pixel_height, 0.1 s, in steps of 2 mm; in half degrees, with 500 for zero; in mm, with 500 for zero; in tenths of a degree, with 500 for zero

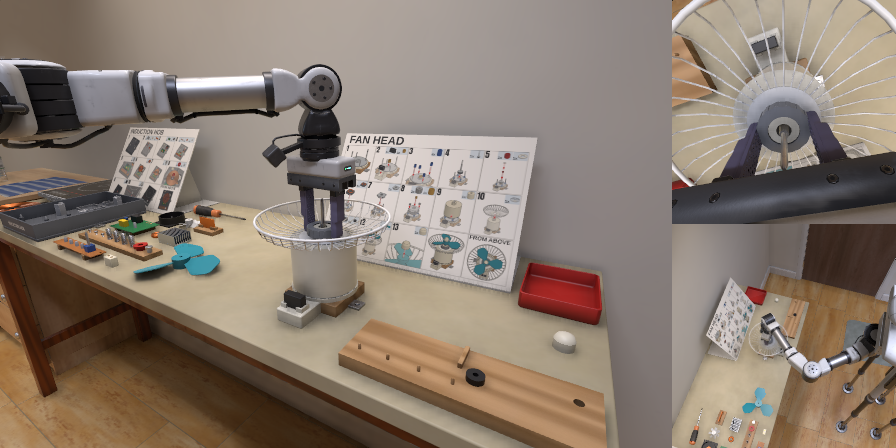R -28 204 592, 1 100 0, -79 0 62, 51. Base. Camera 1140, -1 32 95, 100 3 0

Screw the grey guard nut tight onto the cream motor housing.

R322226468500500500490 B500500500
